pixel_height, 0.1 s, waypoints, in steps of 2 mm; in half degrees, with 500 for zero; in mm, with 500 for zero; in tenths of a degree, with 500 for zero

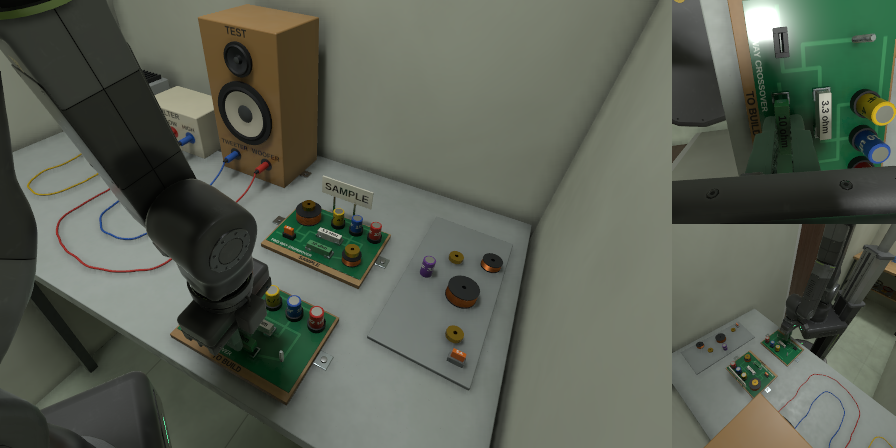R -113 465 285, -1 99 12, 47 -10 88, 11. Base. Camera 1310, 3 66 75, 100 -5 0

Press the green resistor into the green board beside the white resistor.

R239335423500500500489 B500500500
